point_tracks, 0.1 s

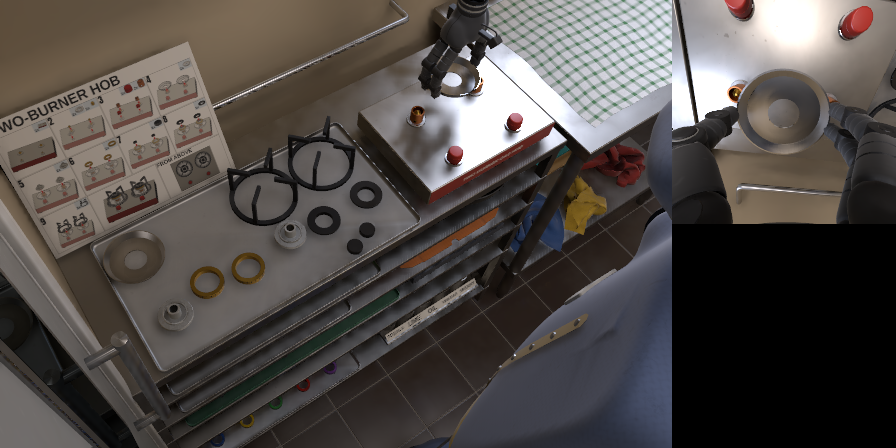R 259 -333 1478, -5 53 84, -77 51 -37, 116, tips 0 -71 177, 15 67 178, -15 67 178. Base. Camera 1229, 4 -53 -85
0: (464.0, 29.3, 1.377)
1: (473.8, 58.6, 1.503)
2: (430.2, 85.1, 1.453)
3: (0.000, -0.071, 0.177)
4: (0.015, 0.067, 0.178)
5: (-0.015, 0.067, 0.178)
base: (0.000, 0.000, 0.000)

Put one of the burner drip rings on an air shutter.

0: (484.0, 24.4, 1.401)
1: (491.0, 55.1, 1.524)
2: (451.9, 77.5, 1.482)
3: (0.000, -0.062, 0.178)
4: (0.015, 0.060, 0.178)
5: (-0.015, 0.061, 0.178)
